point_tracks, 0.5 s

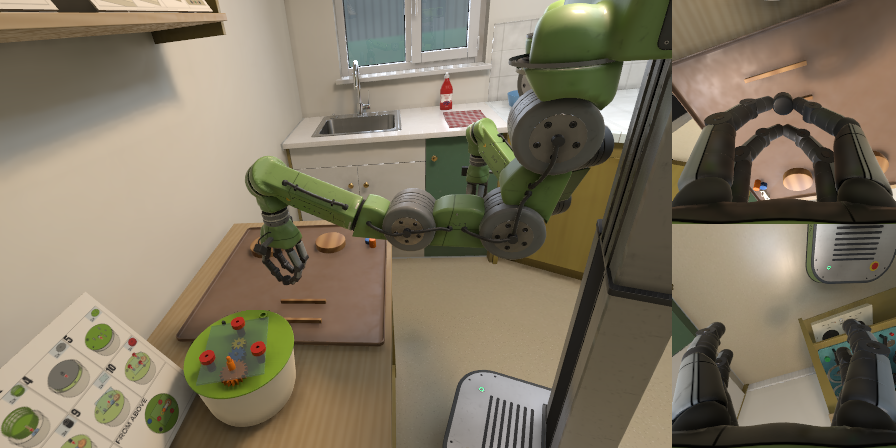R 492 -72 1259, 12 86 49, -46 48 -74, 126, tips 18 -74 147, 18 74 147, -18 74 147, -18 -74 147. L -113 120 872, 12 86 49, -90 -12 42, 18, tips 18 16 146, 18 -18 146, -18 -6 146, -18 5 146. Base. Camera 647, -12 -86 -49
0: (477.3, 170.6, 1.200)
1: (478.0, 193.8, 1.313)
2: (470.9, 212.1, 1.204)
3: (0.018, -0.074, 0.147)
4: (0.018, 0.074, 0.147)
5: (-0.018, 0.074, 0.147)
6: (-0.018, -0.074, 0.147)
10: (278.6, 230.5, 0.812)
11: (281.9, 270.9, 0.880)
12: (295.2, 273.7, 0.864)
13: (0.018, 0.016, 0.146)
14: (0.018, -0.018, 0.146)
15: (-0.018, -0.006, 0.146)
16: (-0.018, 0.005, 0.146)
base: (0.000, 0.000, 0.000)

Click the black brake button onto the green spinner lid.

0: (477.1, 170.6, 1.200)
1: (477.9, 193.8, 1.313)
2: (470.8, 212.1, 1.204)
10: (228.1, 243.2, 0.734)
11: (237.3, 288.4, 0.795)
12: (247.5, 288.1, 0.792)
13: (0.018, 0.005, 0.142)
14: (0.018, -0.002, 0.139)
15: (-0.018, 0.009, 0.138)
16: (-0.018, -0.010, 0.138)
